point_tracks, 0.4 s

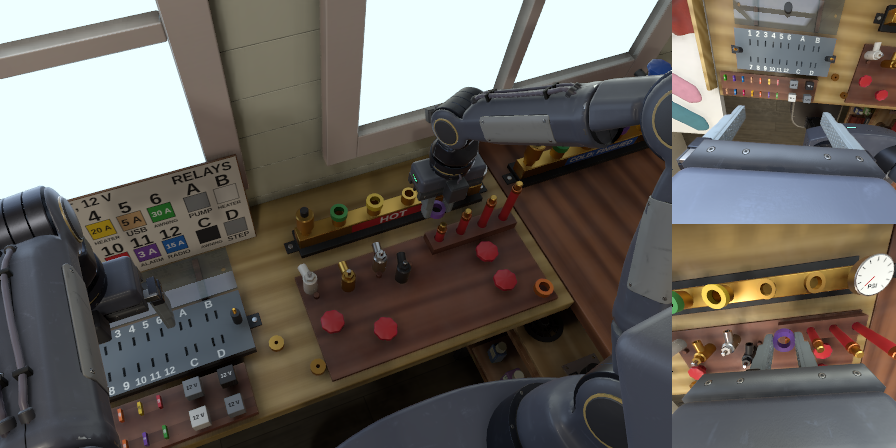R 177 -30 949, -1 53 85, 95 -27 18, 30. L -257 128 632, -1 53 85, 94 -29 19, 110. Base. Camera 884, 1 -53 -85
0: (448.5, 163.2, 0.848)
1: (422.9, 209.8, 0.945)
2: (448.7, 202.4, 0.954)
10: (74.1, 289.0, 0.530)
11: (170.5, 314.6, 0.644)
12: (57.7, 351.5, 0.619)
base: (0.000, 0.000, 0.000)

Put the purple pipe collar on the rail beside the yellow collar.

0: (421.3, 143.3, 0.886)
1: (401.8, 189.0, 0.984)
2: (421.6, 183.1, 0.992)
10: (74.2, 289.0, 0.530)
11: (170.6, 314.6, 0.644)
12: (57.8, 351.4, 0.620)
